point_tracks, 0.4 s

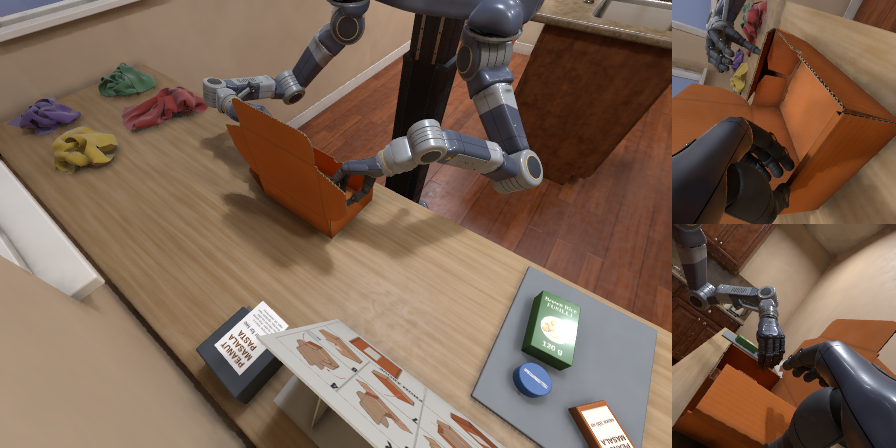R -181 -242 858, 54 80 25, 51 -8 -86, 93, tips 15 -7 124, 21 101 126, 4 101 125, -13 102 122, -27 97 106. L 29 -60 749, -36 81 46, 76 54 -36, 10, tips 7 -39 120, 21 -64 125, 4 -65 125, -12 -65 122, -27 -67 110. Base. Camera 638, -2 -61 -79
0: (245.5, 100.1, 0.828)
1: (265.4, 144.1, 0.906)
2: (278.4, 131.4, 0.809)
3: (0.015, -0.007, 0.124)
4: (0.021, 0.101, 0.126)
5: (0.004, 0.101, 0.125)
6: (-0.013, 0.102, 0.122)
7: (-0.027, 0.097, 0.106)
10: (366.2, 154.8, 0.694)
11: (351.2, 202.1, 0.744)
12: (341.8, 195.9, 0.755)
13: (0.007, -0.039, 0.120)
14: (0.021, -0.064, 0.125)
15: (0.004, -0.065, 0.125)
16: (-0.012, -0.065, 0.122)
17: (-0.027, -0.067, 0.110)
base: (0.000, 0.000, 0.000)

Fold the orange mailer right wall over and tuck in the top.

0: (247.0, 109.4, 0.841)
1: (266.5, 151.9, 0.920)
2: (279.4, 140.6, 0.823)
7: (-0.028, 0.100, 0.104)
10: (362.2, 175.4, 0.737)
11: (351.1, 220.3, 0.785)
12: (338.1, 211.4, 0.801)
13: (0.017, -0.027, 0.125)
14: (0.021, -0.065, 0.125)
base: (0.000, 0.000, -0.001)
